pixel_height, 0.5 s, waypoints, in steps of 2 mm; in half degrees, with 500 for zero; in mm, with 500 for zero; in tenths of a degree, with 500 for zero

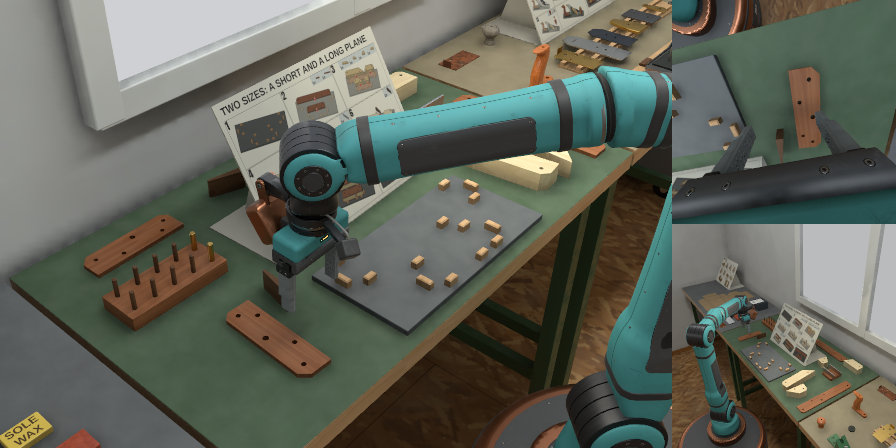R -42 773 891, -4 100 5, -65 2 -76, 84. Base. Camera 1730, 0 60 80, 100 1 0

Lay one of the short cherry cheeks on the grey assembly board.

R276318452494508496500 B500500500
